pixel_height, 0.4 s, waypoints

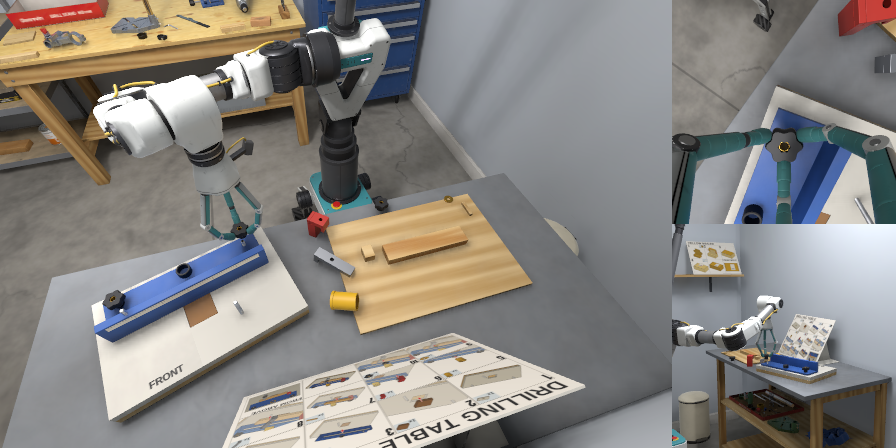R -223 555 414, 0 100 -1, 39 -1 -92, 29, tips 0 -21 198, 18 11 199, -18 10 199. Base. Camera 654, -2 79 61, 100 2 0

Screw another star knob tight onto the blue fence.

R237229096501500500485t500511497i485492495m515492495 B500500500
